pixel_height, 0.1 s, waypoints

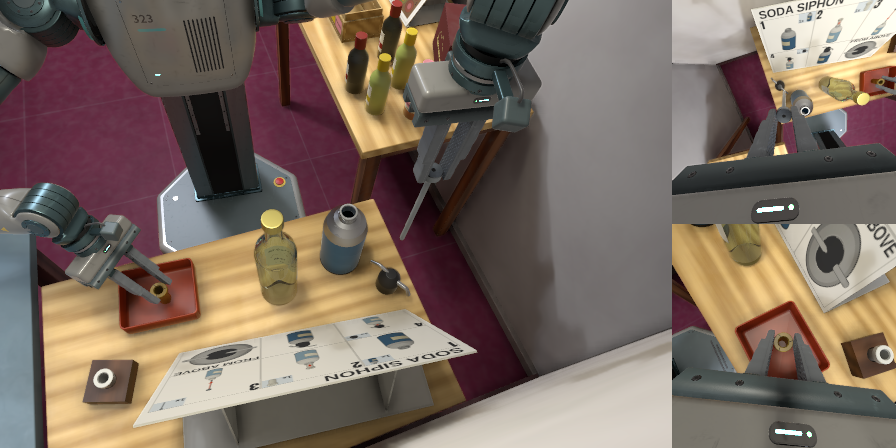R -296 854 311, 47 87 -18, -36 0 -93, 33. L 168 462 348, 0 100 0, -98 0 -21, 25. Base. Camera 922, 7 87 49, 100 -8 0

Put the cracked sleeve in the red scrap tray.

R157288067500500500523 L433168460499498500490 B500499500
